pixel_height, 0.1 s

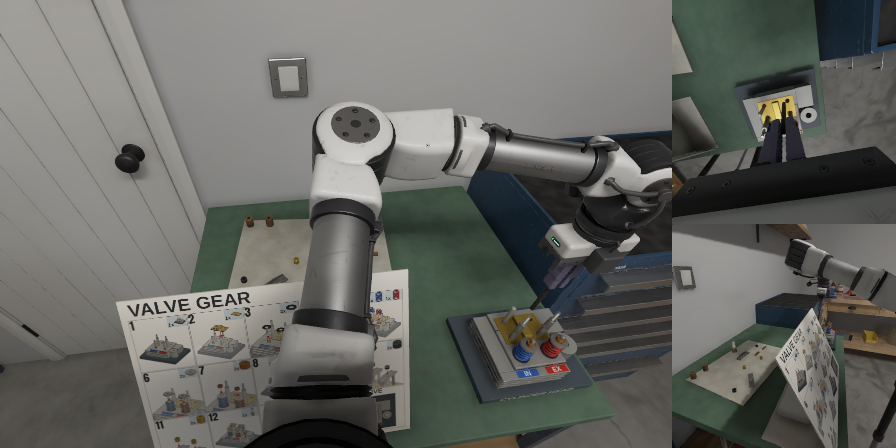R 378 457 328, 0 100 1, 99 0 14, 7. Base. Camera 657, 0 70 71, 100 0 0

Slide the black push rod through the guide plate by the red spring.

R560281200500500500498 B500500500
